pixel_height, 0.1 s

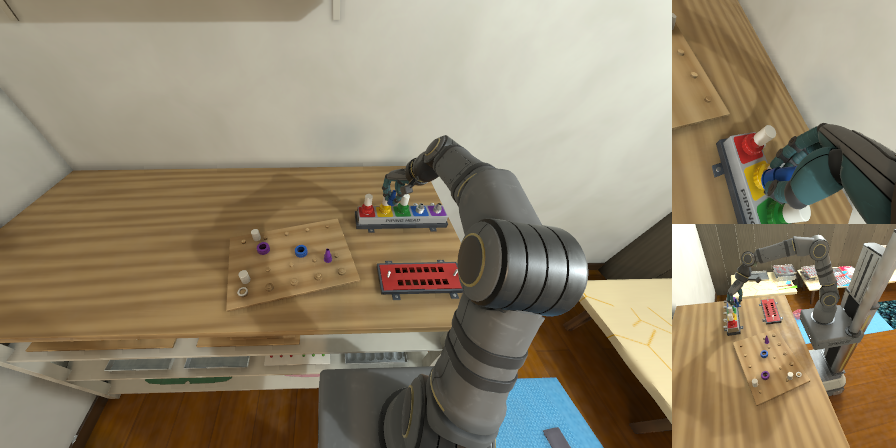R 158 453 541, 0 100 1, -49 -1 87, 13, tips 12 27 104, 20 50 105, 5 54 105. Base. Camera 583, 0 72 70, 100 0 0

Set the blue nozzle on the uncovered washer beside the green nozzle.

R414189140501507500487t501513496i499493498m500494498 B500500500
